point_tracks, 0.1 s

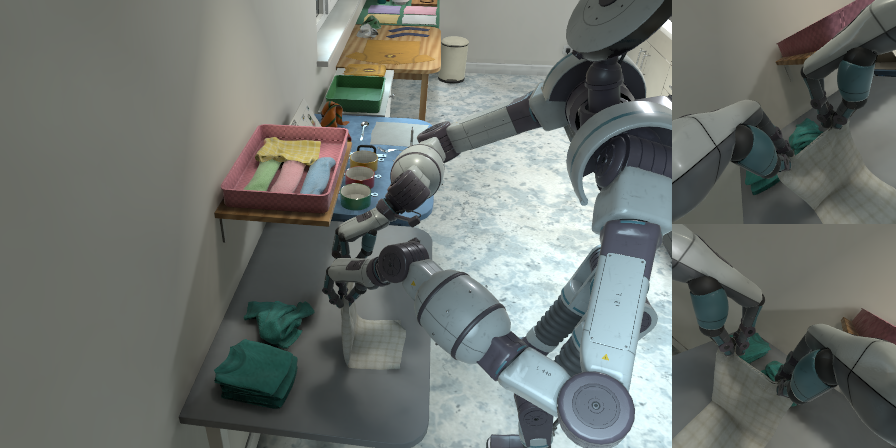R 35 114 1487, -17 90 41, -98 -10 -18, 0, tips 19 46 154, 30 62 155, 5 61 155. L 21 180 1393, -11 70 71, 91 35 -21, 0, tips 20 -49 154, 31 -63 155, 6 -62 154. Base. Camera 1892, -1 -83 -56
0: (356.9, 225.4, 1.437)
1: (352.2, 267.1, 1.489)
2: (344.7, 266.4, 1.485)
3: (0.019, 0.046, 0.154)
4: (0.030, 0.062, 0.155)
5: (0.005, 0.061, 0.155)
10: (349.8, 265.1, 1.308)
11: (347.3, 298.7, 1.391)
12: (339.8, 295.5, 1.395)
13: (0.020, -0.049, 0.154)
14: (0.031, -0.063, 0.155)
15: (0.006, -0.062, 0.154)
base: (0.000, 0.000, 0.000)

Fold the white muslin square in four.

0: (353.9, 229.7, 1.448)
1: (347.7, 270.7, 1.499)
2: (340.3, 269.8, 1.495)
3: (0.026, 0.081, 0.139)
4: (0.028, 0.040, 0.145)
5: (0.007, 0.050, 0.149)
10: (347.3, 270.1, 1.317)
11: (342.9, 302.9, 1.399)
12: (335.5, 299.6, 1.403)
13: (0.025, -0.082, 0.139)
14: (0.028, -0.039, 0.144)
15: (0.007, -0.053, 0.149)
